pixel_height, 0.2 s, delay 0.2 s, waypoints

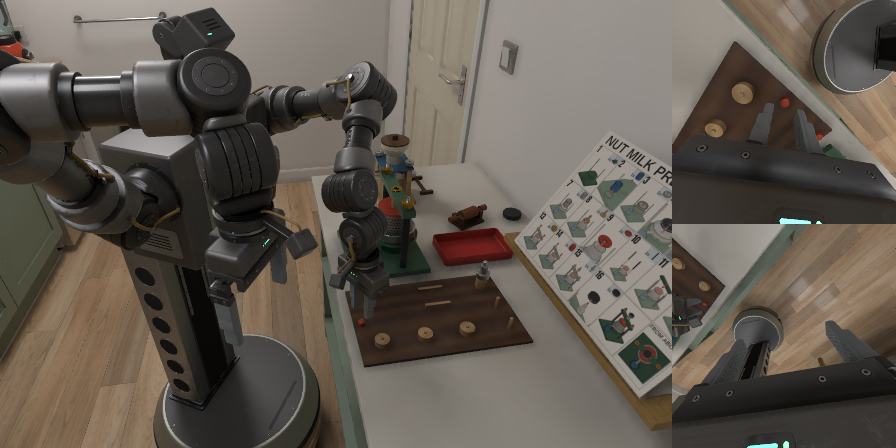R -111 424 438, 0 100 0, -37 0 -93, 110. L 44 703 708, 0 100 0, -62 0 78, 30. Base. Camera 768, -1 56 83, 100 2 0

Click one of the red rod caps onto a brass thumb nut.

R258301344 L361310054500500500500 B500500501
